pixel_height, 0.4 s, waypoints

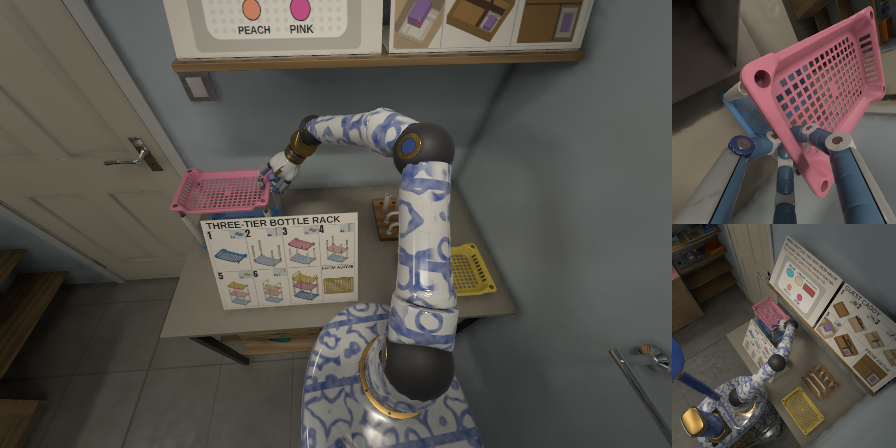R -213 561 564, -62 78 -4, -48 -34 81, 0, tips 0 -3 146, 11 9 145, -4 5 145. Base. Camera 787, 0 80 60, 100 0 0

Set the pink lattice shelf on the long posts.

R268188224500500501524t500523484i476484481m526483476 B500500500
